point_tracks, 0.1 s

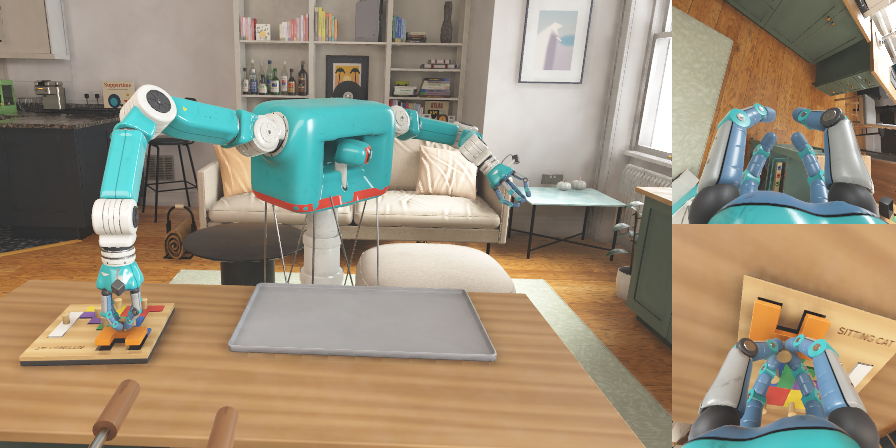R -418 193 1038, -4 97 26, -90 -14 40, 7, tips 0 -11 122, 11 0 123, 0 10 123, -10 0 123. L 566 -76 1610, 63 75 -22, 62 -65 -43, 30, tips 0 22 123, 22 0 123, 0 -21 123, -21 0 123. Base. Camera 533, 2 -96 -27
0: (118.2, 263.4, 1.007)
1: (127.5, 322.7, 1.032)
2: (117.1, 319.7, 1.043)
3: (0.000, -0.011, 0.122)
4: (0.011, 0.000, 0.123)
5: (0.000, 0.010, 0.123)
6: (-0.010, 0.000, 0.123)
10: (493.3, 169.5, 1.636)
11: (527.0, 192.4, 1.599)
12: (514.4, 203.4, 1.620)
13: (0.000, 0.022, 0.123)
14: (0.022, 0.000, 0.123)
15: (0.000, -0.021, 0.123)
16: (-0.021, 0.000, 0.123)
base: (0.000, 0.000, 0.000)

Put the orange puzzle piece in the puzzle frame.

0: (118.4, 264.4, 1.008)
1: (126.2, 323.2, 1.035)
2: (118.7, 321.0, 1.043)
3: (0.000, 0.001, 0.116)
4: (-0.007, 0.000, 0.112)
5: (0.001, -0.007, 0.113)
6: (0.006, 0.000, 0.113)
10: (493.3, 169.4, 1.636)
11: (527.0, 192.4, 1.599)
12: (514.4, 203.3, 1.620)
